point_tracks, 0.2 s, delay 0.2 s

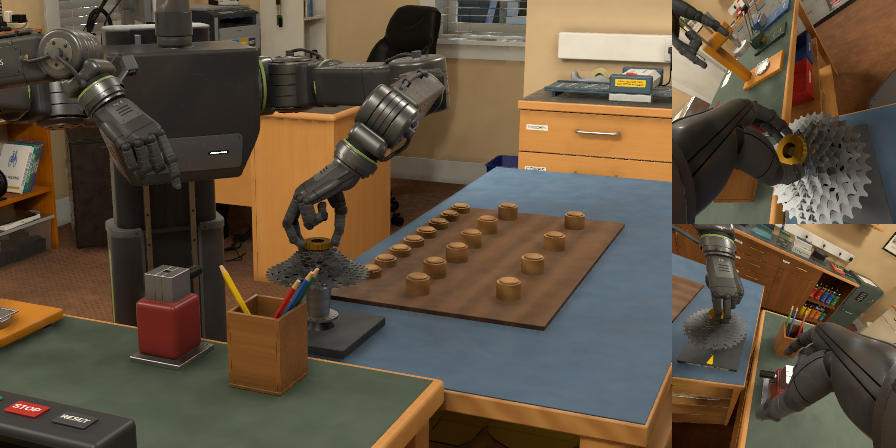R -244 -65 1445, 22 87 45, 70 18 -70, 48, tips 12 -2 105, 12 80 105, 5 37 62, -8 34 55, -18 32 50. L -26 22 1504, 1 97 26, 100 -3 9, 36, tips 13 -15 105, 20 -63 106, 6 -63 105, -8 -36 47, -18 -35 43. Base. Camera 557, -1 -97 -26
0: (130.3, 94.9, 1.391)
1: (143.0, 171.9, 1.468)
2: (171.6, 179.4, 1.421)
3: (0.012, -0.002, 0.105)
4: (0.012, 0.080, 0.105)
5: (0.005, 0.037, 0.062)
6: (-0.008, 0.034, 0.055)
7: (-0.018, 0.032, 0.050)
10: (315.5, 155.5, 1.473)
11: (336.1, 237.4, 1.507)
12: (297.1, 238.8, 1.502)
13: (0.013, -0.015, 0.105)
14: (0.020, -0.063, 0.106)
15: (0.006, -0.063, 0.105)
16: (-0.008, -0.036, 0.047)
17: (-0.018, -0.035, 0.043)
base: (0.000, 0.000, 0.000)

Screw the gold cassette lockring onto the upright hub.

0: (130.9, 94.5, 1.392)
1: (143.5, 171.5, 1.469)
2: (172.2, 179.0, 1.422)
7: (-0.017, 0.033, 0.049)
10: (316.4, 154.4, 1.473)
11: (331.1, 232.0, 1.530)
12: (303.0, 242.3, 1.478)
13: (0.013, -0.008, 0.105)
14: (0.020, -0.070, 0.106)
15: (0.006, -0.070, 0.105)
16: (-0.008, -0.035, 0.048)
17: (-0.018, -0.035, 0.044)
